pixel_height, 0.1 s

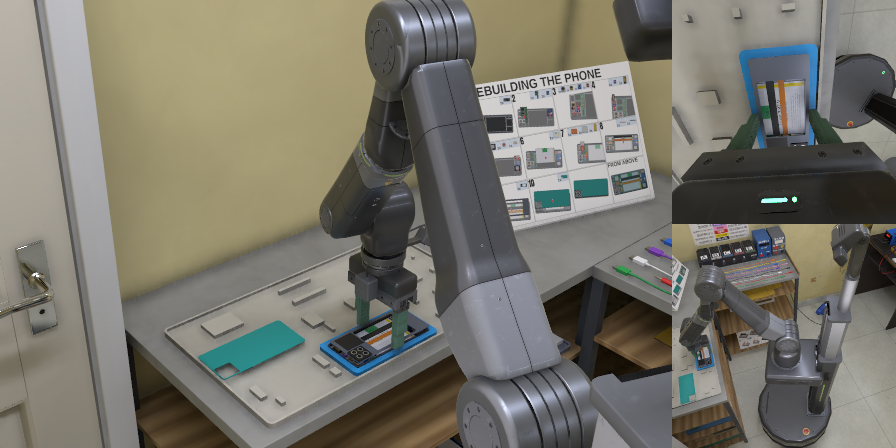R 80 836 1169, 0 100 0, 65 0 -76, 71. Base. Camera 866, 1 48 88, 100 -1 0

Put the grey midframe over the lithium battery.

R378329028500500500497 B500500500
